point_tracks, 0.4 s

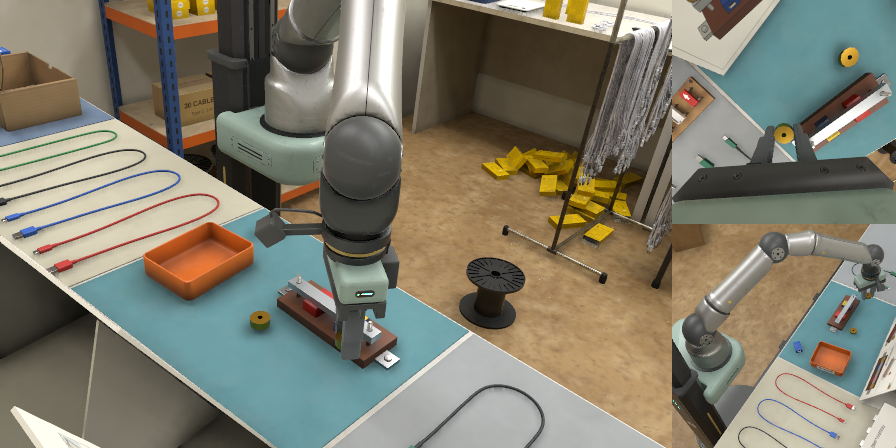R 13 128 689, -5 85 53, -16 -53 83, 26. Base. Camera 1337, 5 -85 -52
0: (353.8, 248.3, 0.626)
1: (350.4, 350.8, 0.670)
2: (343.1, 323.0, 0.708)
base: (0.000, 0.000, 0.000)

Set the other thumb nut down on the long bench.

0: (344.7, 289.3, 0.642)
1: (332.0, 383.2, 0.690)
2: (345.8, 362.0, 0.719)
